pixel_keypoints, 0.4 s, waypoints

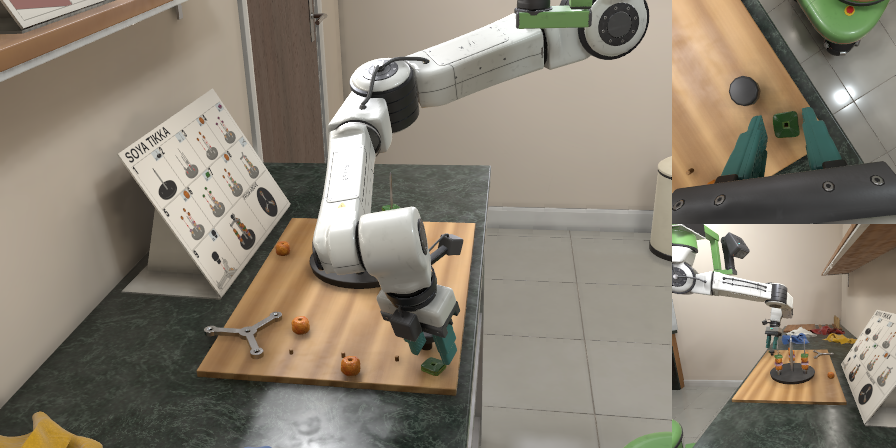R 137 174 1127, 29 69 67, 82 19 -55, 39. Base. Camera 1494, -6 -91 -41

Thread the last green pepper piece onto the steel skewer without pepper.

R576621507577691506614708507 B500500500
